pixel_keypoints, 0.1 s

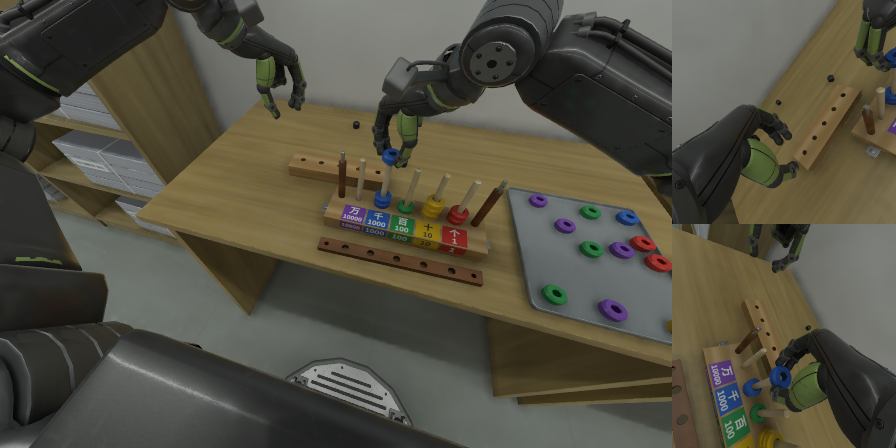R 98 -127 429, 0 60 80, -44 -72 54, 28, tips 14 24 124, 23 65 125, 6 68 125, -10 43 56, -22 42 51. L -99 -229 467, 2 61 79, -66 60 -45, 32, tips 15 -23 124, 24 -70 125, 6 -71 126, -10 -40 66, -21 -40 59. Base. Camera 1224, 0 -62 -78

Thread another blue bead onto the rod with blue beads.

R565314557556419555546402535t501514497i499495498m500492497r500500500l501499501 L434209499t500500500i500499500m500500500l500500500 B500500500
